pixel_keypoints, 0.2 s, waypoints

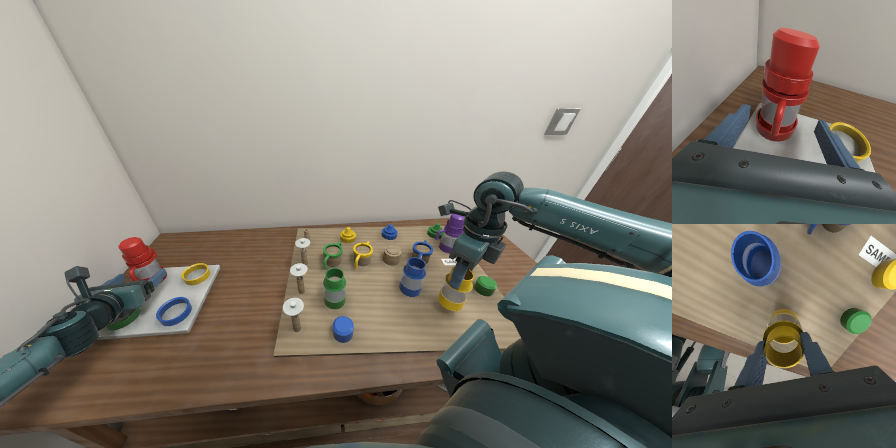R 283 118 506, 0 83 55, 76 -36 54, 45. L -518 139 595, -21 -27 94, 98 -11 19, 88. Base. Head -35 34. Camera 1335, 0 -83 -56

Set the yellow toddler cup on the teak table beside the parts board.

R625497454602576461612556460 L263644422327591435280598444 B500500500 E505501
